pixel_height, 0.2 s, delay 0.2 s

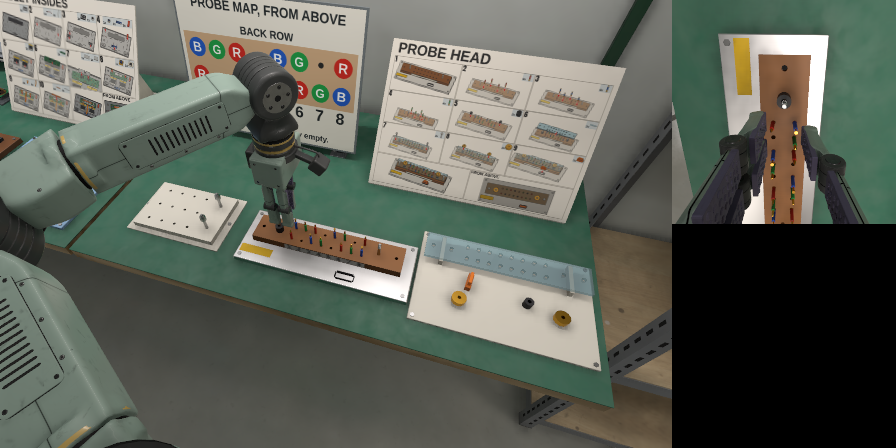R -97 523 464, 0 100 0, 29 0 96, 30. Base. Camera 621, -1 77 63, 100 1 0

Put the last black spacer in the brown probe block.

R336222096500500500500
